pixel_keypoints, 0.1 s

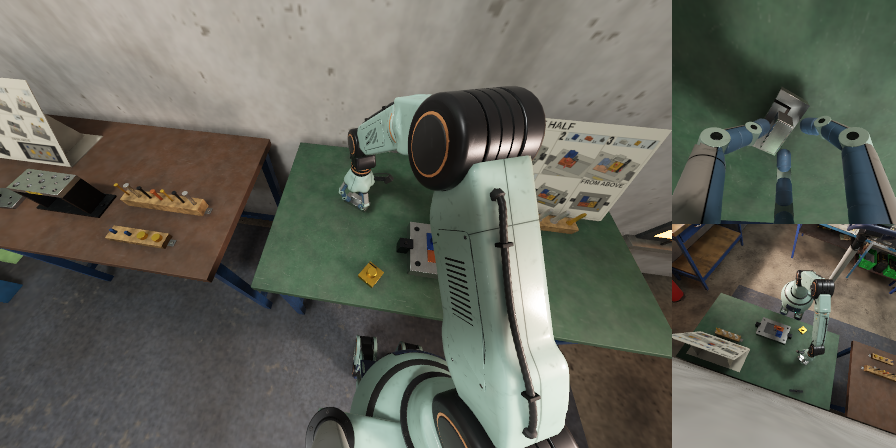R 73 -88 792, -1 49 87, -57 72 -40, 39, tips 0 -27 147, 26 15 146, -23 14 146. Base. Camera 1506, 0 -50 -87

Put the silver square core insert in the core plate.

R523428503523455500516469505t500499500i498499501m504498500 B500500500
